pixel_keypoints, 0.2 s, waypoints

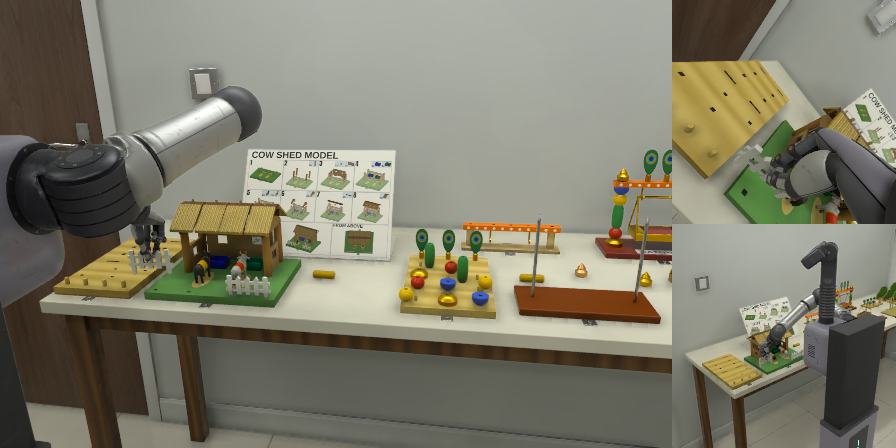R -401 64 1178, 2 95 32, 19 -32 93, 2, tips 12 30 105, 19 43 106, 5 46 105, -8 34 51. Base. Camera 1296, -3 -95 -32

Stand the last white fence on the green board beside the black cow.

R325475487330558490333553485t501506499i500500499m500499500r500500500 B500500500
